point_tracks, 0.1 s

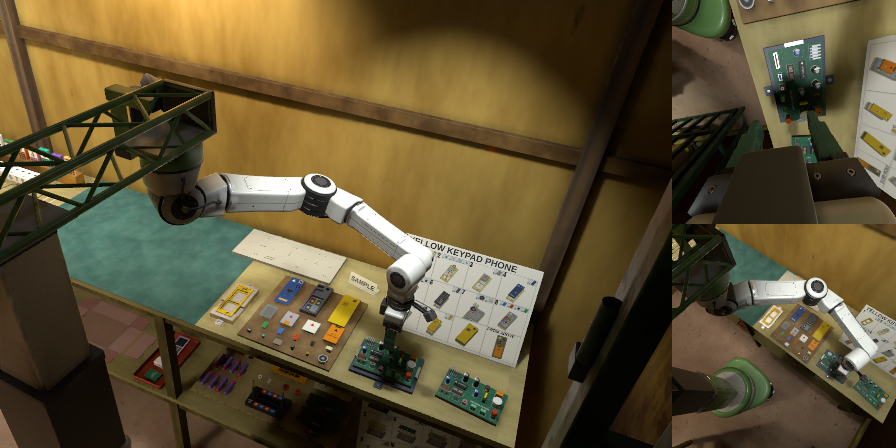R 155 306 1454, -8 82 57, 39 -50 77, 63. Base. Camera 2084, 7 -82 -57
0: (398.4, 303.3, 1.386)
1: (387.2, 346.2, 1.422)
2: (396.7, 325.8, 1.487)
base: (0.000, 0.000, 0.000)

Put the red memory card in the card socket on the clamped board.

0: (399.8, 302.4, 1.383)
1: (387.1, 349.5, 1.407)
2: (400.0, 321.7, 1.495)
